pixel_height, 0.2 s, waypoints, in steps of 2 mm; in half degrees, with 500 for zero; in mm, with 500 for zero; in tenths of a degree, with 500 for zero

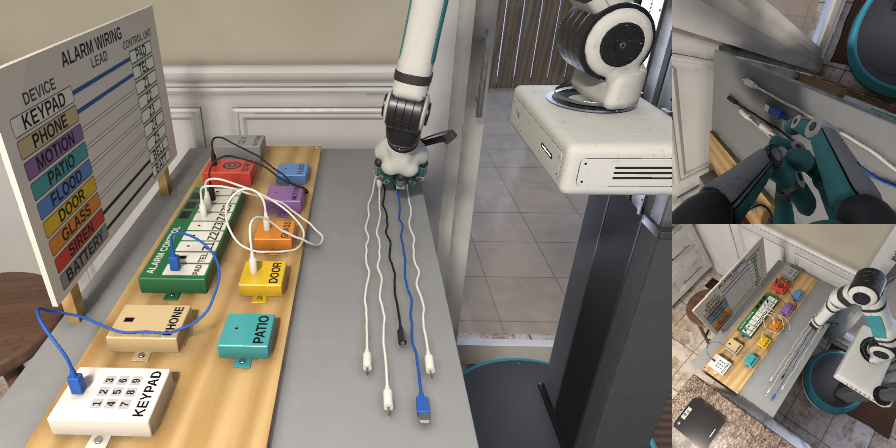R 129 488 1068, 4 79 61, -64 50 -59, 21, tips 0 32 88, 14 -5 147, -4 -9 126, -9 11 146, 18 4 104. Base. Camera 1377, -1 49 87, 100 1 0

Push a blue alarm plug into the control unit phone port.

R398177443500500500505t500496512i500500500m492493486r499500500l503502490 B500499500
